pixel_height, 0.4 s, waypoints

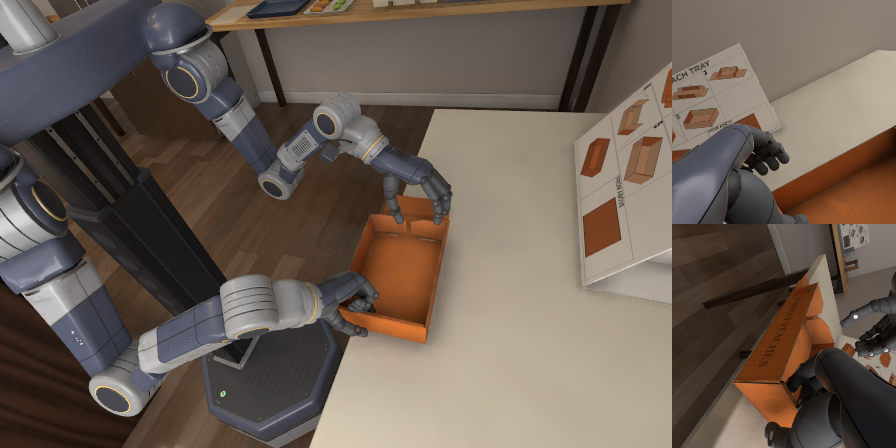R -55 564 302, 49 85 -21, 36 2 93, 14, tips 15 26 124, 15 68 125, 7 42 74, -10 40 66, -21 39 60. L 61 489 458, 13 93 -35, -89 27 37, 58, tips 15 -10 125, 21 -82 125, 4 -83 125, -12 -84 122, -27 -86 109. Base. Camera 600, -14 72 68, 98 19 0

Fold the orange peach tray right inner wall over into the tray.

R367321028500500501503t500500500i500499500m499505508r500500500 L418216110500500500499t500500500i500499500m500501500r500500500l500499500 B500500500
